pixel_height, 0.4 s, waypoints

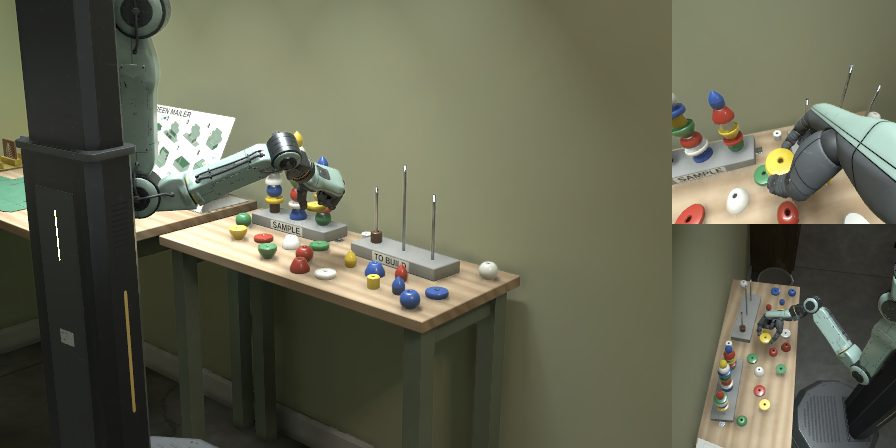R -48 593 2185, -18 80 58, 96 1 29, 30, tips 19 21 149, 19 87 150, 8 54 76, -13 52 68. Camera 738, 0 28 96, 100 0 0

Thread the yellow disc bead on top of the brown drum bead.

R339195167499534499484t502519497i502482496m500500500r500500500
